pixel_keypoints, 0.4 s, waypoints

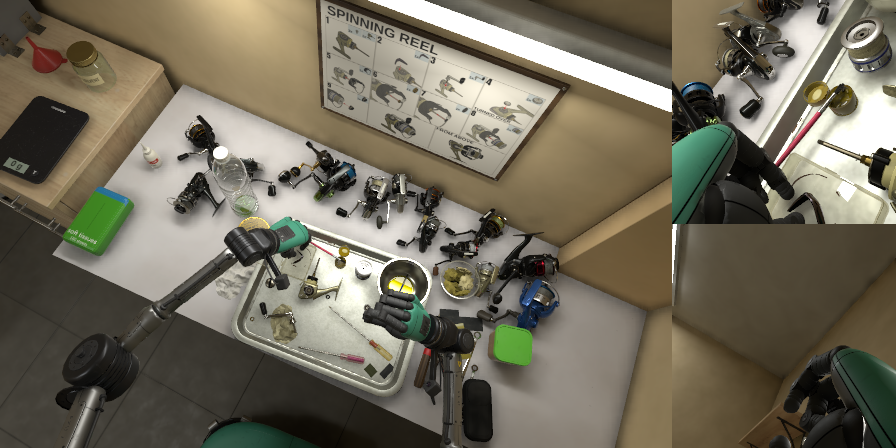R 46 163 799, -96 -27 10, -1 -35 -94, 10, tips 17 29 106, 18 65 108, 6 43 74, -10 40 66, -21 39 60. L -94 64 1070, 0 36 93, -78 59 -22, 4, tips 15 -33 124, 16 -60 125, 7 -43 74, -10 -40 66, -21 -39 59. Base. Camera 1039, 0 -36 -93

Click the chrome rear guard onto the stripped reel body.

R588658501524633504525628498t500500500i500501500m500500500r500500499l501500500 L457515498459542499464536498t501501500i500500500m500500500r500500500l500500500 B500500500
